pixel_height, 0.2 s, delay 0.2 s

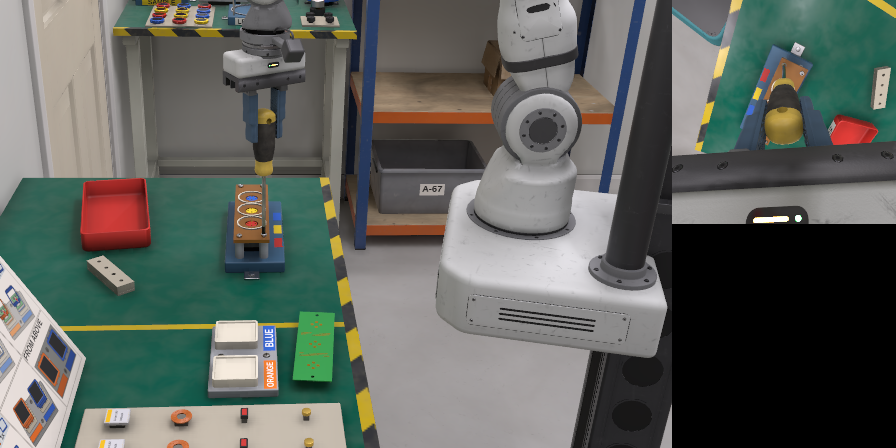R -89 461 1210, -1 100 0, -82 -1 -57, 31. Base. Camera 691, 2 45 89, 100 -4 0

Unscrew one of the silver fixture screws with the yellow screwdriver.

R261132228501391500469 B500500500
